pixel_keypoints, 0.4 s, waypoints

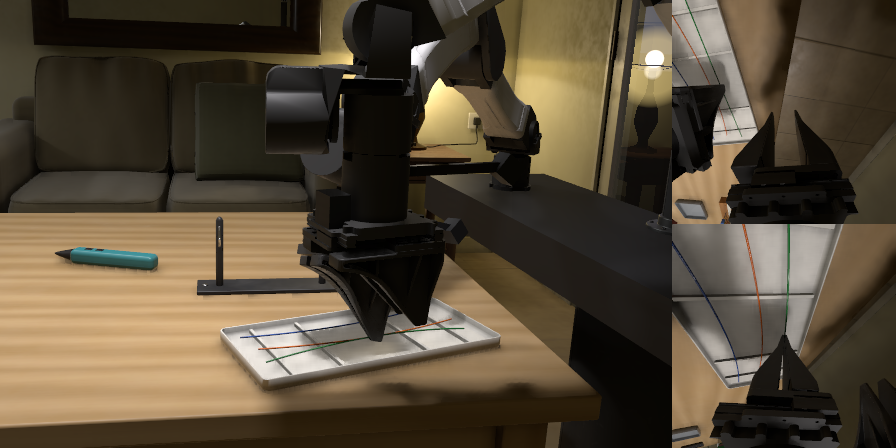R 45 115 787, -16 98 -10, 45 -2 -90, 1. L 69 76 662, -3 97 25, 43 24 -87, 28. Camera 329, 4 -97 -24

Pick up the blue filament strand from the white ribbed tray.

R556501501532659510550666491 L582430500
